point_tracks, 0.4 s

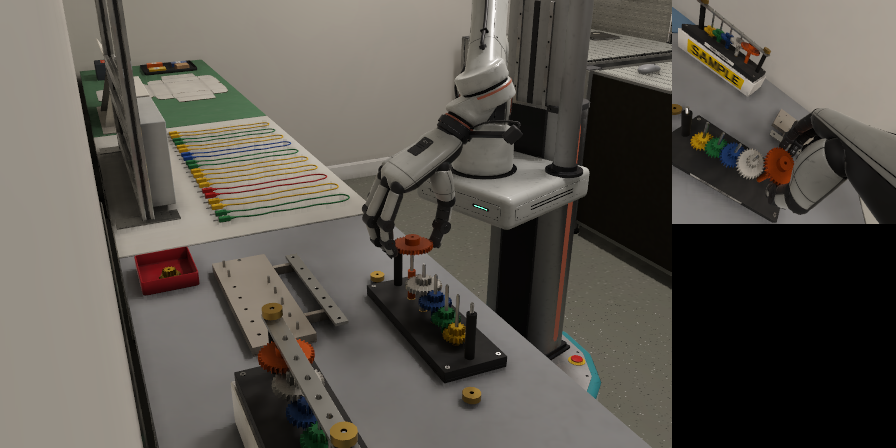R 135 30 1212, 0 92 39, -93 14 -33, 65, tips 21 24 176, 30 111 178, 6 110 178, -18 105 173, -40 108 155. Base. Camera 1452, -3 -92 -40
0: (415.4, 174.9, 1.166)
1: (434.0, 236.8, 1.226)
2: (390.1, 244.0, 1.198)
3: (0.021, 0.024, 0.176)
4: (0.030, 0.111, 0.178)
5: (0.006, 0.110, 0.178)
6: (-0.018, 0.105, 0.173)
7: (-0.040, 0.108, 0.155)
base: (0.000, 0.000, 0.000)

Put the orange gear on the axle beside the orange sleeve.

0: (415.1, 179.1, 1.168)
1: (430.2, 241.1, 1.227)
2: (394.1, 247.3, 1.204)
3: (0.022, 0.031, 0.176)
4: (0.030, 0.106, 0.177)
5: (0.006, 0.108, 0.177)
6: (-0.018, 0.106, 0.173)
7: (-0.039, 0.108, 0.155)
